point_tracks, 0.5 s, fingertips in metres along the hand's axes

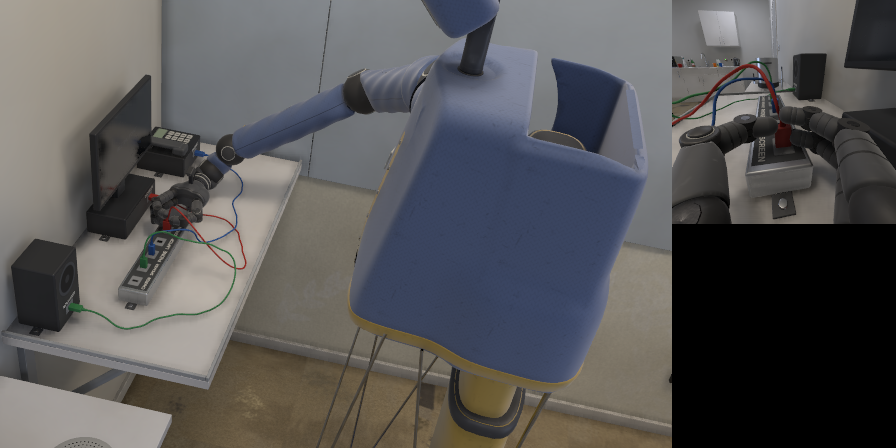R -448 -8 2052, -33 54 -78, -94 -22 24, 7, tips 0 -19 158, 15 4 160, -15 18 161. Base. Camera 1289, 13 -81 -57
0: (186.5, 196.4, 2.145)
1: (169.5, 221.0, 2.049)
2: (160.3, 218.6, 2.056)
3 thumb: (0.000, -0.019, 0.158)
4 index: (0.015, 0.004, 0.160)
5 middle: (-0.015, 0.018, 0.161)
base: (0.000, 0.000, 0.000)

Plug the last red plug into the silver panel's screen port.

0: (186.0, 196.0, 2.145)
1: (167.8, 220.0, 2.050)
2: (161.0, 218.4, 2.054)
3 thumb: (0.000, 0.004, 0.144)
4 index: (0.015, -0.014, 0.148)
5 middle: (-0.015, -0.003, 0.149)
